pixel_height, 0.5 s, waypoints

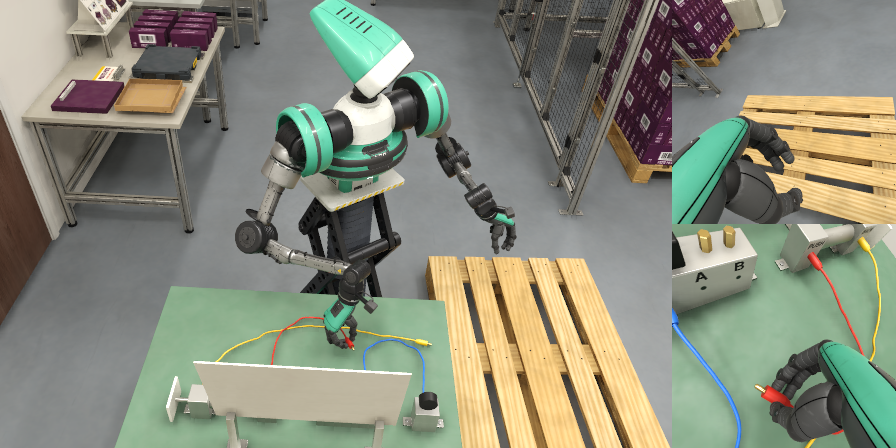R 72 1313 1010, 35 94 3, -85 33 -41, 8, tips 15 37 123, 24 61 125, 6 61 124, -10 43 56, -22 41 51. L 549 1246 1321, 6 95 -30, -82 -12 -56, 27, tips 15 -26 124, 23 -68 125, 6 -68 125, -10 -40 66, -22 -39 59. Base. Camera 1380, 2 66 75, 100 -3 0

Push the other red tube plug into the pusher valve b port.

R328361050509553493492t503523490i498488496m499488495r500500500l501499500 L501247134500500500499t500500500i500500500m500501500r500500500l501500500
